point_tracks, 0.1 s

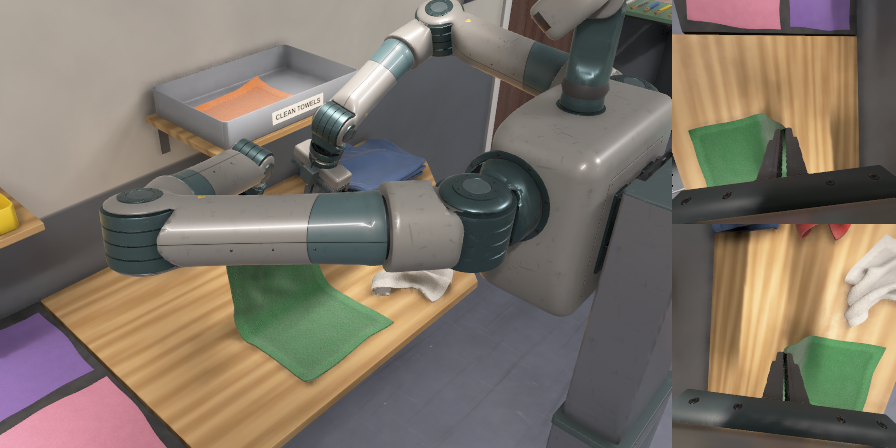R -62 -23 1480, -22 67 71, 70 62 -36, 4. L -210 67 1348, -22 67 71, -70 -62 37, 7. Base. Camera 1015, 0 -83 -56
0: (318.2, 174.0, 1.395)
1: (303.4, 209.4, 1.485)
2: (310.8, 216.0, 1.476)
10: (239.0, 215.8, 1.263)
11: (227.7, 251.6, 1.353)
12: (236.2, 260.1, 1.343)
base: (0.000, 0.000, 0.000)

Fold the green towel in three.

0: (312.5, 179.3, 1.425)
1: (299.5, 215.1, 1.513)
2: (305.5, 220.4, 1.505)
10: (234.0, 221.0, 1.292)
11: (224.3, 256.9, 1.381)
12: (232.4, 264.8, 1.370)
